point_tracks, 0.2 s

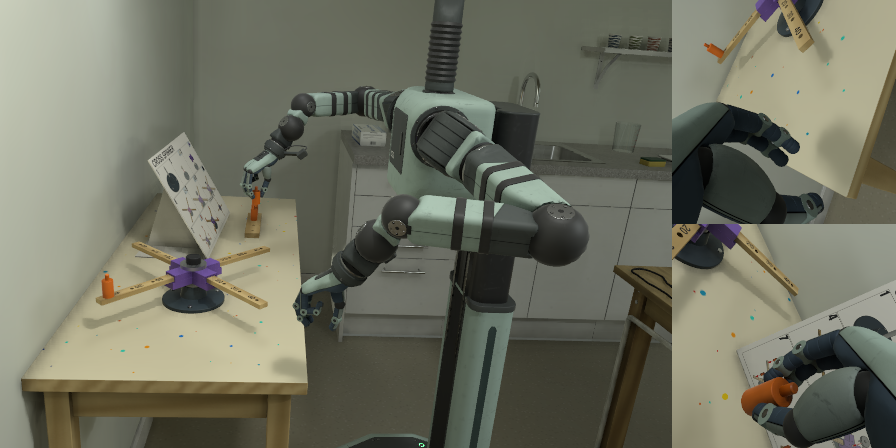R -215 -81 1631, -9 95 31, -87 8 -48, 14, tips 13 27 104, 21 54 105, 6 53 105, -8 36 47. L -28 174 1076, -6 95 31, 92 17 -36, 34, tips 12 -16 104, 20 -63 106, 5 -63 105, -8 -34 56. Base. Camera 620, 7 -95 -31
0: (257.6, 149.2, 1.593)
1: (261.5, 192.5, 1.639)
2: (249.7, 193.2, 1.622)
3: (0.013, 0.027, 0.104)
4: (0.021, 0.054, 0.105)
5: (0.006, 0.053, 0.105)
6: (-0.008, 0.036, 0.047)
10: (322.9, 258.0, 1.039)
11: (333.4, 324.2, 1.066)
12: (305.7, 317.3, 1.086)
13: (0.012, -0.016, 0.104)
14: (0.020, -0.063, 0.106)
15: (0.005, -0.063, 0.105)
16: (-0.008, -0.034, 0.056)
base: (0.000, 0.000, 0.000)

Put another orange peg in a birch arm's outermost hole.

0: (257.7, 150.4, 1.541)
1: (259.2, 195.1, 1.584)
2: (252.4, 195.8, 1.573)
3: (0.016, 0.049, 0.095)
4: (0.018, 0.042, 0.101)
5: (0.005, 0.043, 0.100)
6: (-0.008, 0.035, 0.047)
10: (322.9, 258.0, 1.039)
11: (333.6, 324.2, 1.066)
12: (305.5, 317.2, 1.086)
16: (-0.008, -0.034, 0.055)
